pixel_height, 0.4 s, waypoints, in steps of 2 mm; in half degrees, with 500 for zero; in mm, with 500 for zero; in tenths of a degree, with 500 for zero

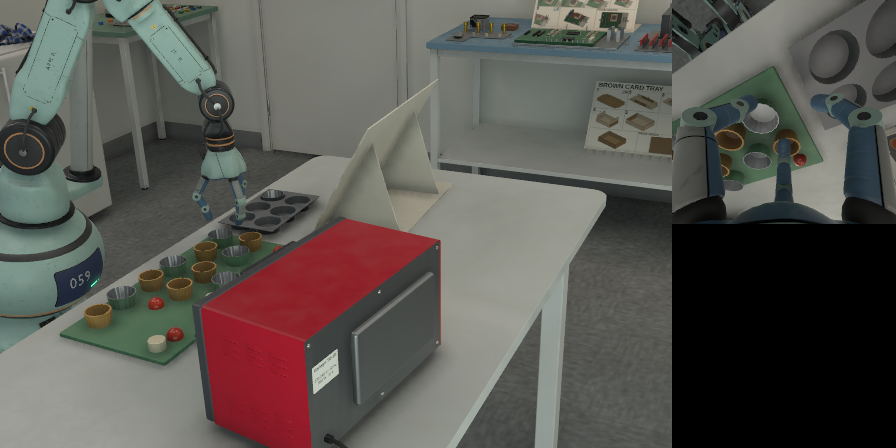R -268 703 1719, 1 100 1, 100 -1 8, 68, tips 0 -42 146, 37 21 146, -37 21 146. Base. Camera 1520, -2 40 92, 100 5 0

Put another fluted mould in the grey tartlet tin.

R219221406499503501501t500500500i500500500m500500500 B500500500
